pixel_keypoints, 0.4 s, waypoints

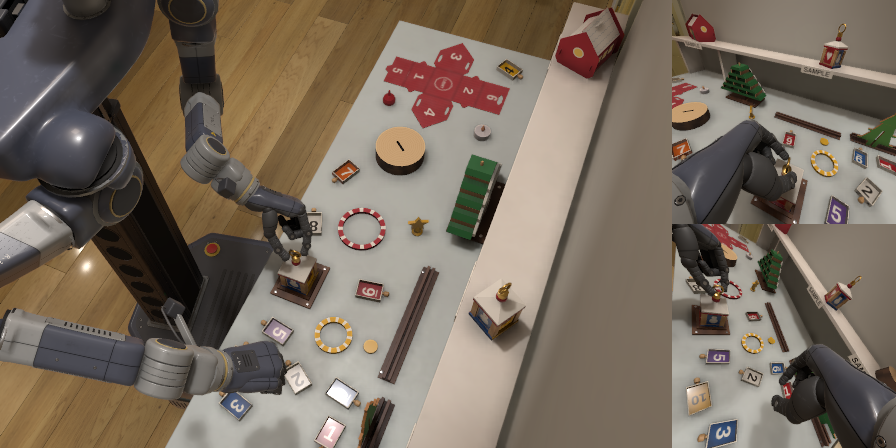R -121 249 1089, 4 51 86, 93 -34 15, 8, tips 15 30 124, 16 62 125, 6 44 74, -10 40 66, -21 39 60. L -78 52 1243, 21 93 30, -96 25 -10, 9, tips 15 -29 124, 15 -64 125, 6 -43 74, -10 -40 66, -22 -39 59. Base. Camera 1208, -4 -51 -86

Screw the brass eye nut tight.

R415686500419727500433720500t500499500i500500500m500500499r499500500l500500500 L435454498452544500463537501t499496500i500507500m500500500r500500499l501499500 B500500500
